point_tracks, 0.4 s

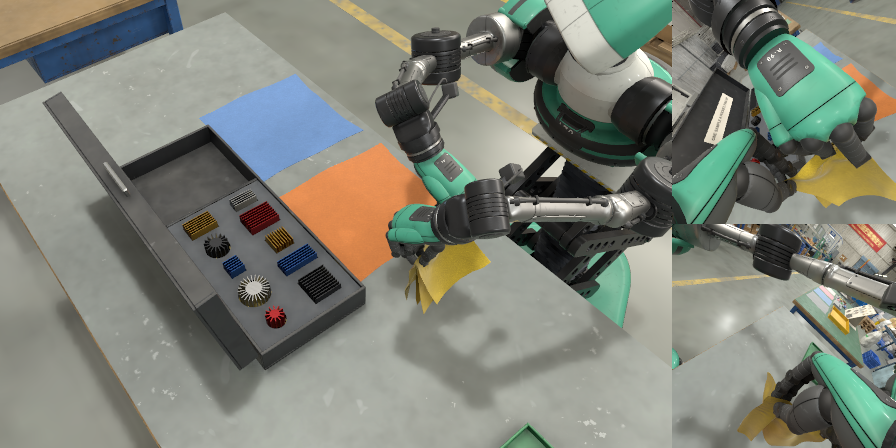R 195 -10 1052, 4 65 76, 74 48 -46, 0, tips 14 38 124, 24 50 125, 6 53 126, -10 43 56, -22 42 51. L 129 48 1005, 4 65 76, 75 48 -45, 0, tips 15 -34 124, 24 -49 125, 5 -48 124, -10 -43 56, -22 -42 51. Base. Camera 1003, -2 -65 -76
0: (460.4, 164.6, 0.961)
1: (447.7, 214.2, 1.056)
2: (457.7, 220.0, 1.047)
3: (0.014, 0.038, 0.124)
4: (0.024, 0.050, 0.125)
5: (0.006, 0.053, 0.126)
6: (-0.010, 0.043, 0.056)
7: (-0.022, 0.042, 0.051)
10: (421.7, 202.6, 0.914)
11: (421.7, 256.9, 1.001)
12: (411.4, 250.5, 1.010)
13: (0.015, -0.034, 0.124)
14: (0.024, -0.049, 0.125)
15: (0.005, -0.048, 0.124)
16: (-0.010, -0.043, 0.056)
17: (-0.022, -0.042, 0.051)
base: (0.000, 0.000, 0.000)

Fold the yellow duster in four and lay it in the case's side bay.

0: (459.9, 164.2, 0.962)
1: (447.4, 213.9, 1.057)
2: (457.4, 219.7, 1.047)
3: (0.019, 0.072, 0.107)
4: (0.019, 0.035, 0.117)
5: (0.005, 0.035, 0.116)
7: (-0.021, 0.041, 0.051)
10: (421.3, 202.4, 0.914)
11: (421.4, 256.8, 1.001)
12: (411.1, 250.4, 1.010)
13: (0.019, -0.070, 0.107)
14: (0.018, -0.032, 0.117)
15: (0.004, -0.035, 0.116)
16: (-0.010, -0.043, 0.055)
17: (-0.021, -0.041, 0.051)
base: (0.019, -0.121, -0.033)
